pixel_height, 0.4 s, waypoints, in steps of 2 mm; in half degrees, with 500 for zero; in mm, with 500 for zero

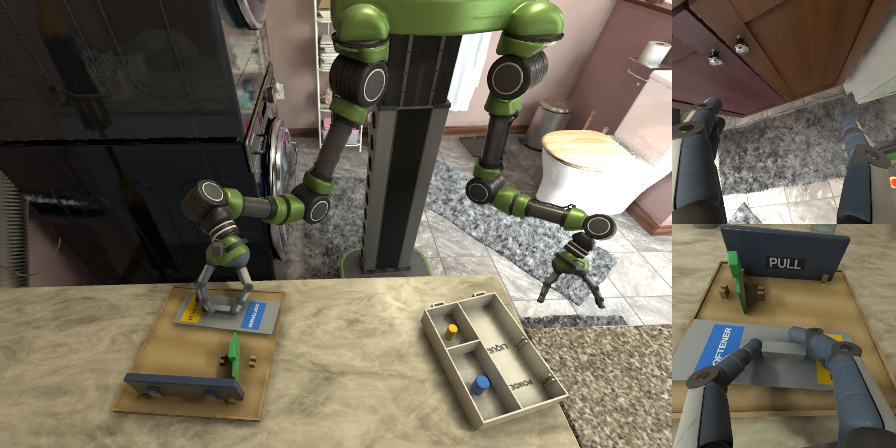R -248 612 371, -10 56 -82, -99 -15 2, 38, tips 0 -32 146, 12 13 147, -12 31 147. L 712 861 543, 8 79 -61, -90 32 29, 126, tips 0 75 145, 12 -74 147, -12 -74 147. Camera 1643, 0 70 71, 100 0 0

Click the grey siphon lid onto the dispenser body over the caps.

R219305515500500500495t500501500i500492500m500498500 L569299391500500500500
